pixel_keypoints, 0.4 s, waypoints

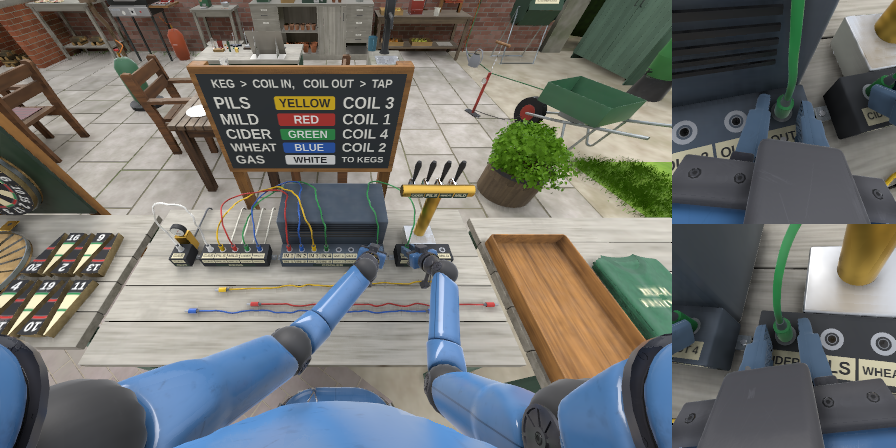R 286 100 946, -21 -22 95, 97 -20 17, 29. L 156 98 945, 30 -20 93, 93 29 -24, 29. Base. Head 0 50. Camera 877, 0 -64 -77

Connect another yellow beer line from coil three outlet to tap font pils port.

R600564427575558440586550440 L517562428529558441517549441 B500500500 E500500
